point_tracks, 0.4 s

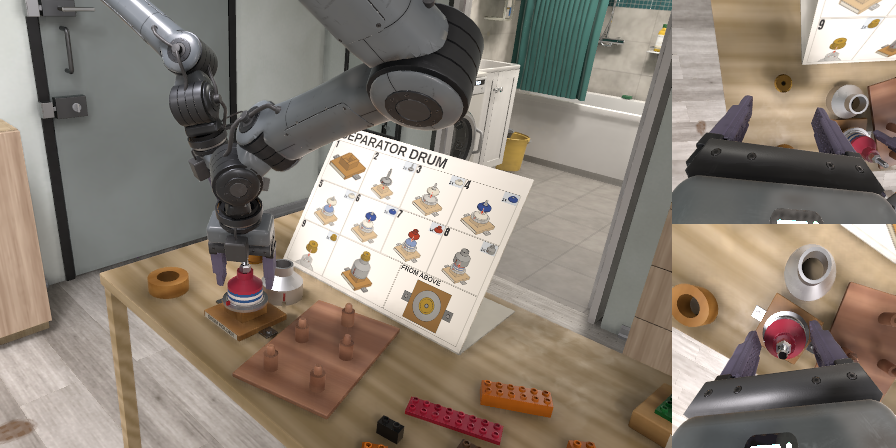R -150 87 922, -4 76 65, 100 7 -2, 69. L -197 -39 1067, 22 81 55, 55 37 -75, 84. Base. Camera 537, 6 -91 -40
0: (239.5, 220.6, 0.844)
1: (218.0, 273.8, 0.923)
2: (271.5, 277.8, 0.921)
10: (211.2, 147.6, 1.001)
11: (244.0, 212.3, 1.028)
12: (221.7, 193.9, 1.106)
base: (0.000, 0.000, 0.000)

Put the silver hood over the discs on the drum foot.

0: (238.8, 214.2, 0.839)
1: (214.9, 267.6, 0.919)
2: (274.7, 272.8, 0.915)
10: (211.2, 147.7, 1.000)
11: (244.0, 212.4, 1.027)
12: (221.7, 194.0, 1.105)
